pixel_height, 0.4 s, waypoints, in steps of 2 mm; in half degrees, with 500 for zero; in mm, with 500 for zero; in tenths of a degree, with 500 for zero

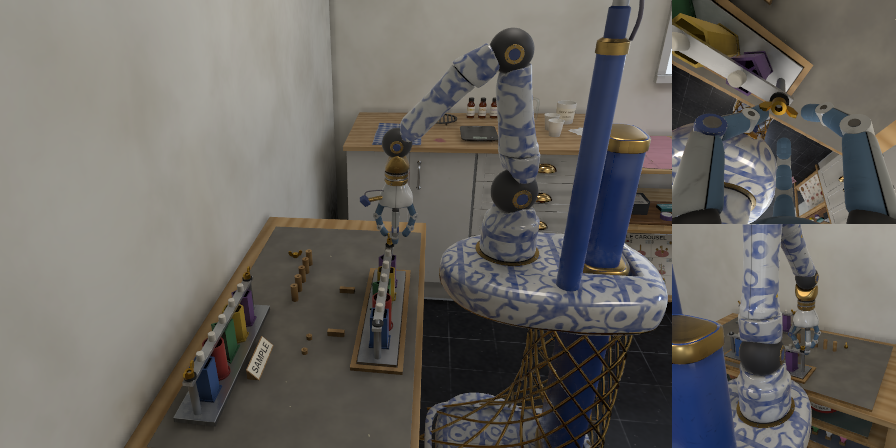R 132 659 1244, -1 100 0, 11 1 99, 42, tips 0 -28 146, 26 15 146, -26 15 146. Base. Camera 1681, -2 45 89, 100 4 0

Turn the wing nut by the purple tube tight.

R383231511500511500503t500496501i500500500m500500500 B500500500
